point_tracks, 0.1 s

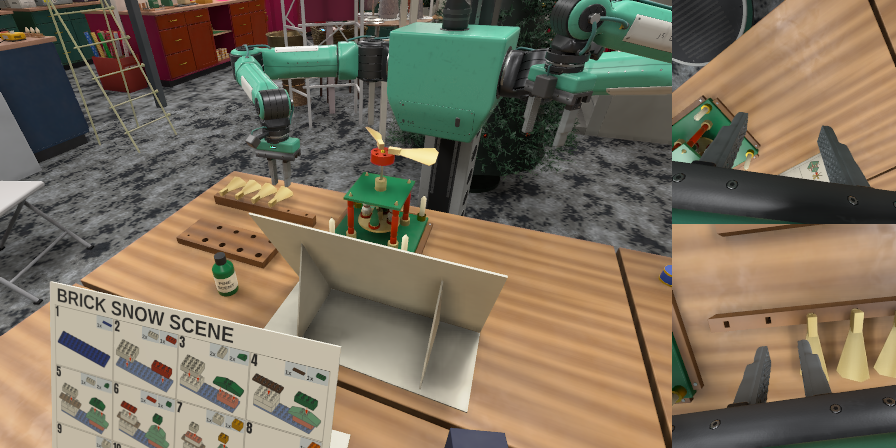R -152 -119 1033, 1 85 53, -94 -17 29, 28. L 419 -184 754, 2 82 57, 36 53 -77, 70. Base. Camera 606, -3 -82 -57
0: (275.8, 138.0, 0.970)
1: (287.9, 181.1, 1.026)
2: (272.4, 178.9, 1.040)
10: (561.8, 69.0, 0.685)
11: (561.0, 139.8, 0.720)
12: (525.7, 124.5, 0.789)
base: (0.000, 0.000, 0.000)

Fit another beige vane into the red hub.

0: (267.6, 148.4, 0.998)
1: (279.1, 190.4, 1.052)
2: (264.4, 187.5, 1.068)
10: (561.9, 69.1, 0.685)
11: (561.1, 139.8, 0.720)
12: (525.7, 124.6, 0.789)
